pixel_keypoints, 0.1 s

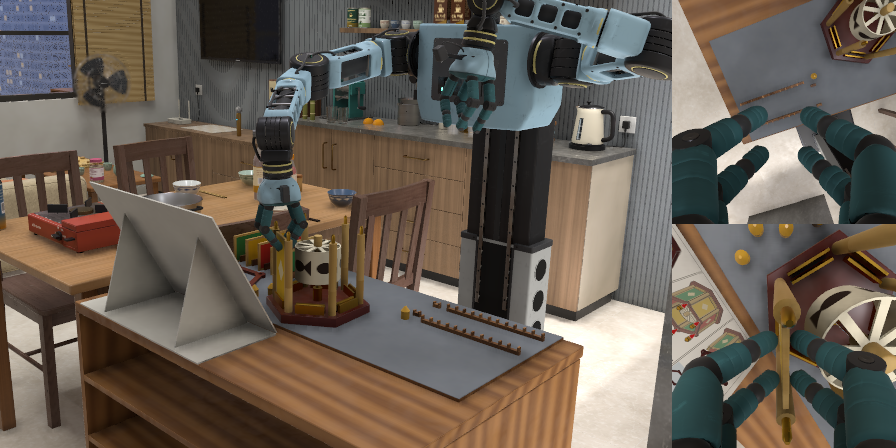R -111 35 1532, 4 97 26, 93 -12 33, 8, tips 18 -12 130, 19 13 131, -19 13 131, -19 -12 131. L 233 -187 1384, -17 97 18, -45 -24 86, 24, tips 19 20 131, 19 -20 131, -19 -20 131, -19 20 131. Base. Camera 590, 2 -97 -25

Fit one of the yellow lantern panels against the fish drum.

R442431498434519497455516500t500493501i500507500m500507500r500492500 L638249500619345498631349502t500499500i500500500r500500500 B500500500
